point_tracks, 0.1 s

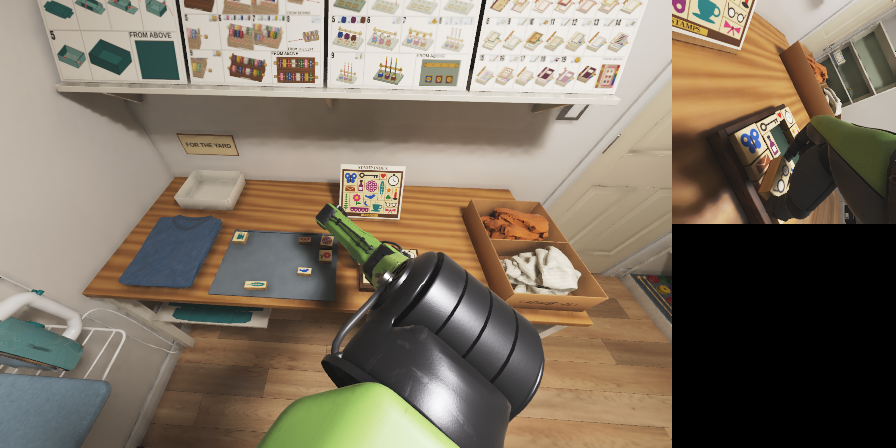R 102 121 875, 13 88 45, 97 -22 14, 31, tips 14 15 125, 15 79 126, 6 43 71, -10 40 63. Base. Head -52 49. Camera 828, 0 -66 -75
0: (360.1, 227.4, 0.821)
1: (356.3, 257.9, 0.871)
2: (369.6, 254.6, 0.878)
3: (0.014, 0.015, 0.125)
4: (0.015, 0.079, 0.126)
5: (0.006, 0.043, 0.071)
6: (-0.010, 0.040, 0.063)
base: (0.000, 0.000, 0.000)
head: (-0.901, 0.851)

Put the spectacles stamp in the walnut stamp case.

0: (360.1, 227.4, 0.820)
1: (356.8, 257.8, 0.871)
2: (369.1, 254.7, 0.878)
3: (0.015, 0.017, 0.124)
4: (0.015, 0.077, 0.125)
5: (0.006, 0.043, 0.072)
base: (0.000, 0.000, -0.113)
head: (-0.898, 0.851)
